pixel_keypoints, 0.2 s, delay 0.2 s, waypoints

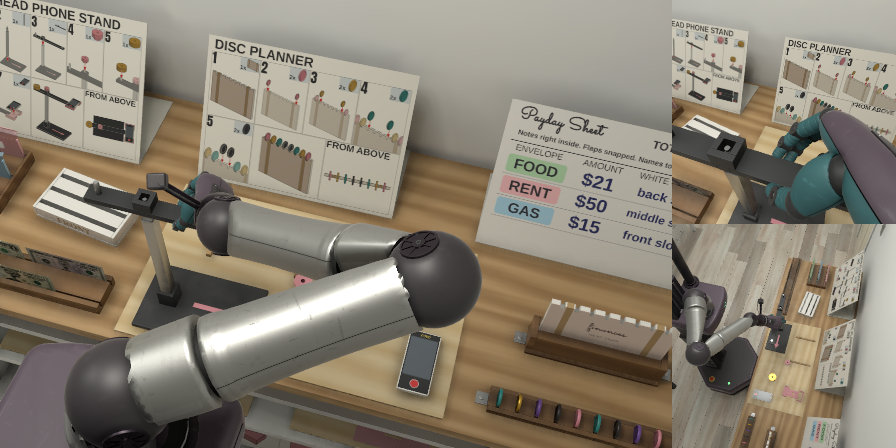R -241 -16 1298, -55 37 75, 27 -77 58, 25, tips 15 26 124, 23 65 126, 7 66 125, -10 43 56, -22 42 51. Base. Camera 1359, 3 -58 -81

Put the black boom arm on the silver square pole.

R381448513345505516353483509t502516496i499490497m499494497r500500500l501499500 B500500500
